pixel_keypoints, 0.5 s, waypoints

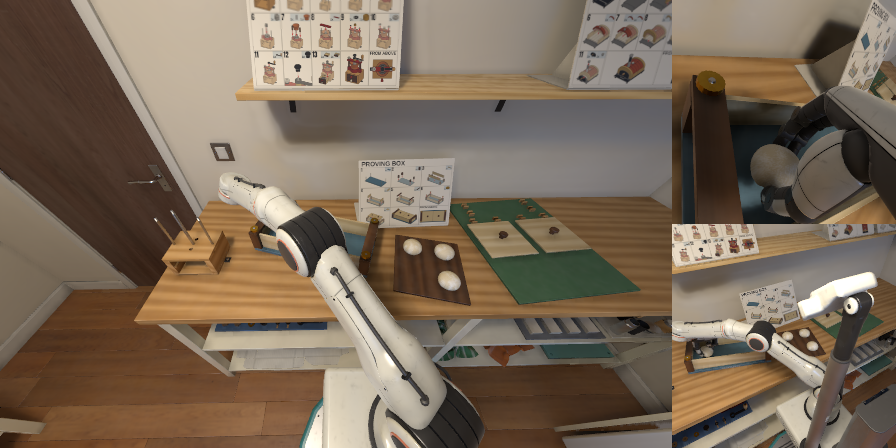R -208 8 930, 1 71 70, 82 -41 40, 51, tips 21 30 177, 34 102 178, 9 103 178, -14 57 92, -30 56 83. Base. Head 0 44. Camera 1615, 0 -72 -70

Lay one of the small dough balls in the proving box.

R446479530444515531457506525t500503499i500498500m500499500r500500500l500500499
